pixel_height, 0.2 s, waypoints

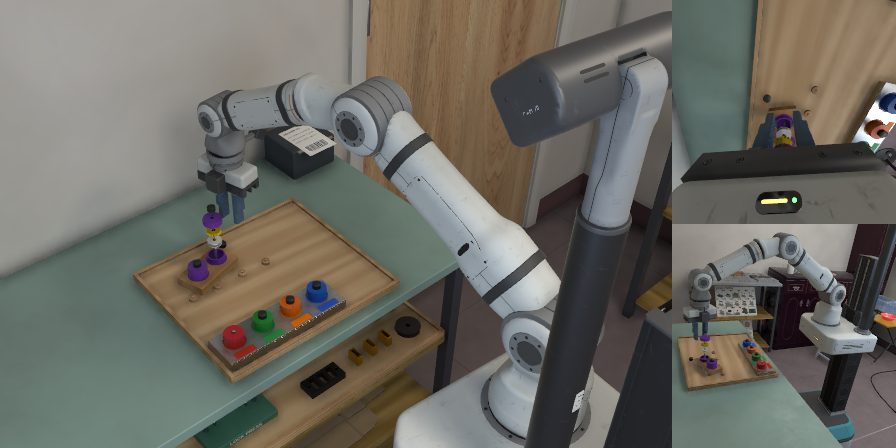R -198 1047 1333, 0 100 0, 83 0 -56, 25. Base. Camera 1161, 0 63 78, 100 0 0

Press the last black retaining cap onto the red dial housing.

R220220078501503501500
